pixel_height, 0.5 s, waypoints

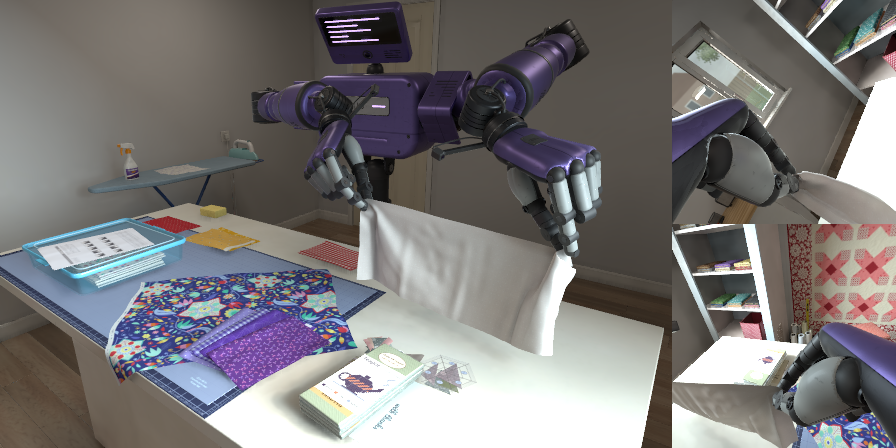R 69 305 1084, 51 76 -40, -61 0 -79, 0, tips 27 82 214, 28 106 217, 12 79 110, -17 75 98, -39 73 89. L 428 315 802, 33 91 -26, -25 35 90, 0, tips 26 -67 219, 30 -91 220, 11 -79 110, -18 -75 98, -39 -73 89. Camera 591, -1 32 95, 100 2 0

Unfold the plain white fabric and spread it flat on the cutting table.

R361203274497501496501t502518492i503481494m500500500r500500499l501500500 L554261232498497501500t504466487i505533486m500500500r500499500l501500500
